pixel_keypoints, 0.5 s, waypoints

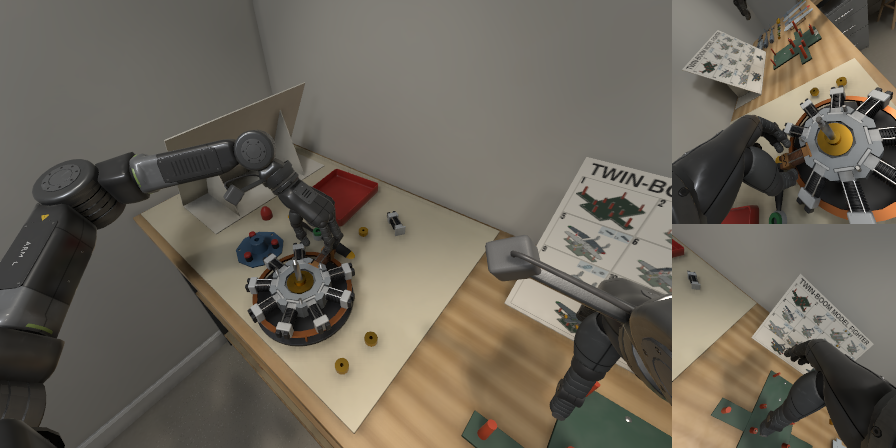R 246 134 305, 8 73 68, 67 -54 51, 96, tips 15 -12 123, 21 106 124, 4 106 125, -13 107 122, -28 104 102. L -41 42 630, 8 73 68, -91 -23 35, 33, tips 15 -23 124, 24 -71 125, 6 -71 125, -10 -40 66, -21 -39 59. Base. Camera 1398, -8 -73 -68

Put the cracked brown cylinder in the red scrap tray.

R816592497 L478467499474527504497541493t500500500i500500500m500500500r500500500l499500500 B500500500
